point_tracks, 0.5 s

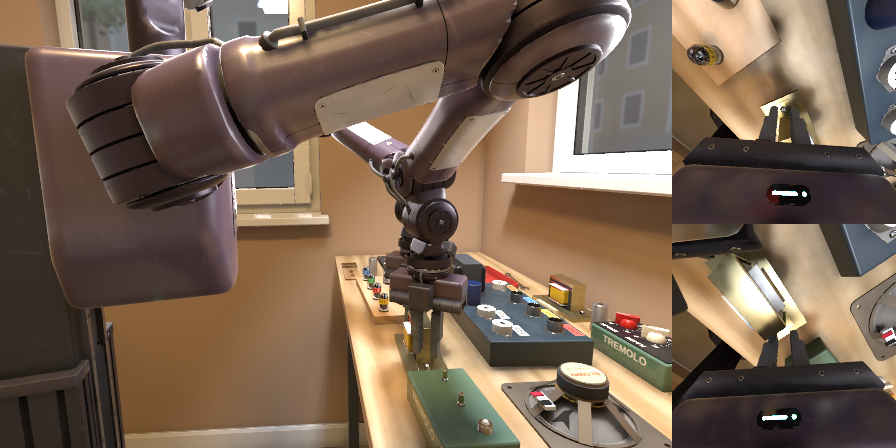R 145 197 589, 2 99 16, 86 7 -51, 17. L 155 178 712, 2 99 16, 85 7 -51, 17. Base. Camera 338, -2 -99 -15
0: (427.1, 273.6, 0.571)
1: (414.3, 343.1, 0.599)
2: (436.9, 348.5, 0.580)
10: (415.8, 254.6, 0.693)
11: (424.0, 316.7, 0.702)
12: (405.6, 313.0, 0.721)
base: (0.000, 0.000, 0.000)

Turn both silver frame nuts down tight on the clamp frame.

0: (430.8, 219.9, 0.540)
1: (417.0, 295.8, 0.568)
2: (441.0, 299.9, 0.549)
10: (415.2, 207.9, 0.697)
11: (423.2, 270.2, 0.706)
12: (404.9, 267.7, 0.725)
